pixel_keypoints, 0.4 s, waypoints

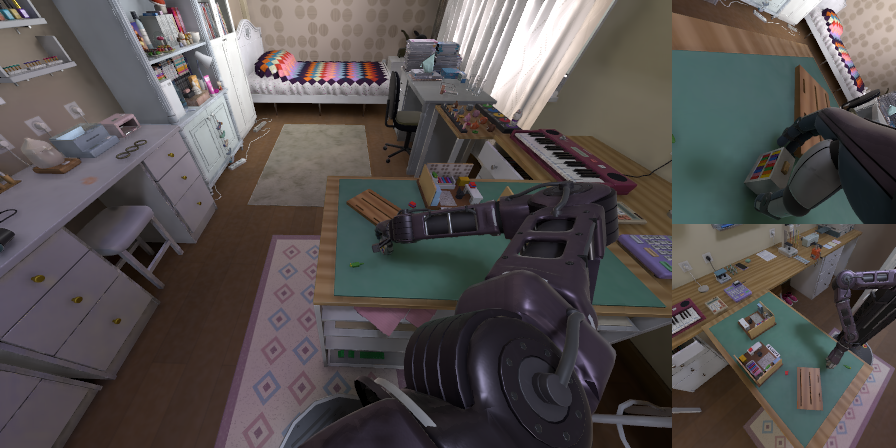R 156 62 715, 17 65 74, -28 -69 67, 53, tips 13 6 104, 20 72 106, 6 72 105, -9 34 55, -18 33 50. Base. Head -38 46. Camera 602, 0 -69 -72

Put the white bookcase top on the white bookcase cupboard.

R547490499552539505544517495t500506500i500496500m500495500r500500500l500500500 B500500500
